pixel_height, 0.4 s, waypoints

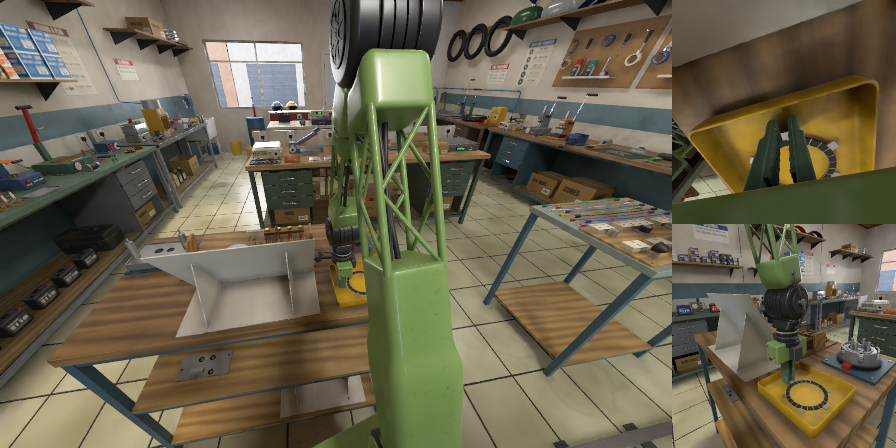R 21 620 563, 1 100 1, -16 0 99, 12. Base. Head -22 32. Camera 623, 0 54 84, 100 0 0

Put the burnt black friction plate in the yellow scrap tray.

R341285000500500500489 B500500500
